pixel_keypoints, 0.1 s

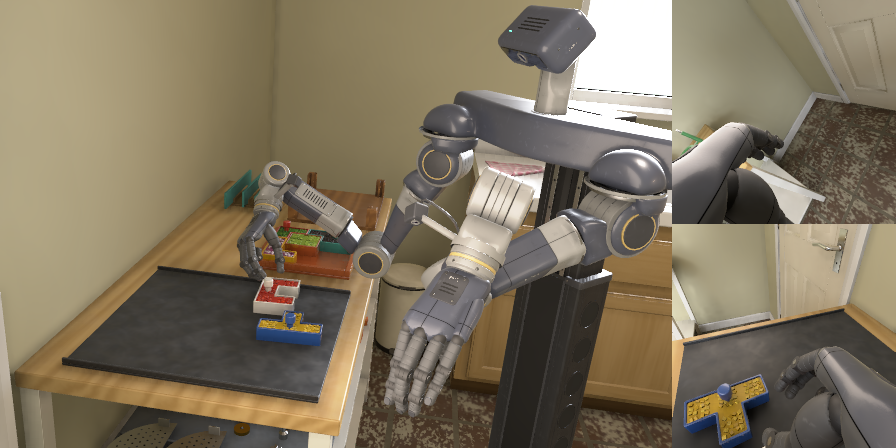R -147 103 1459, 35 93 -10, -72 20 -67, 39, tips 15 19 125, 24 73 125, 7 74 125, -10 40 66, -21 39 60. L 105 187 802, -7 94 34, 63 -22 74, 96, tips 15 12 123, 21 -106 124, 4 -106 125, -13 -107 122, -28 -104 102. Base. Camera 721, 7 -94 -34

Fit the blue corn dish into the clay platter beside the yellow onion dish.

R421508470452578476431591469t500500500i500500500m500499500r500500500l500500500 L596594500 B500500500
